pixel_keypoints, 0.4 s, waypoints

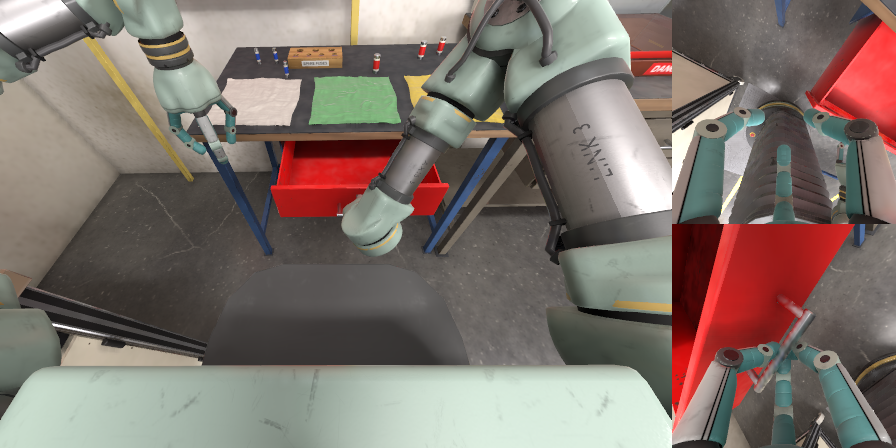R 59 -18 603, 1 -9 100, 1 100 9, 0, tips 0 -12 145, 5 2 145, -4 2 145. L -235 -153 462, 1 57 82, 50 -72 49, 51, tips 0 34 147, 29 -17 147, -29 -17 147. Base. Head 0 55. Camera 1188, -1 -57 -82

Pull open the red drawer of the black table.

R527496483522475485522508488t500526483i468483469m532483468 L349288498395369501367401495t500500499i500500500m500500500 B500500500
